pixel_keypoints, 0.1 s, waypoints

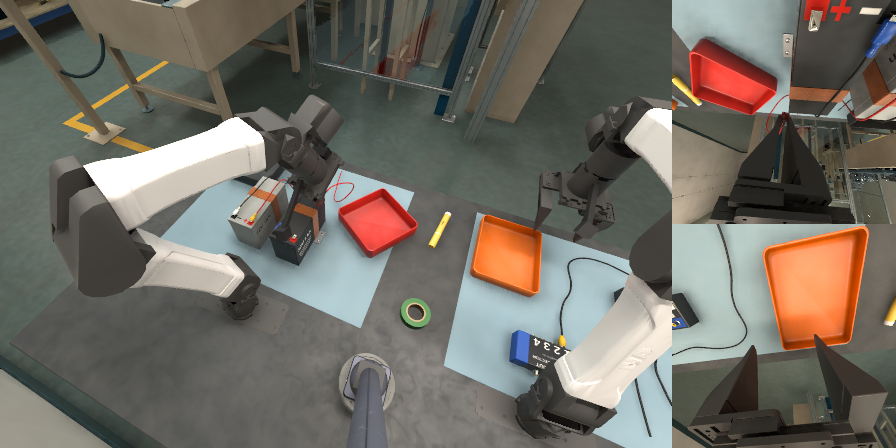R 467 17 626, 2 58 81, -93 -29 24, 75. L -40 -53 655, 27 12 95, -83 -47 30, 9. Camera 634, 0 -58 -81

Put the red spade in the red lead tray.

R757454500 L460443501478458499486464503
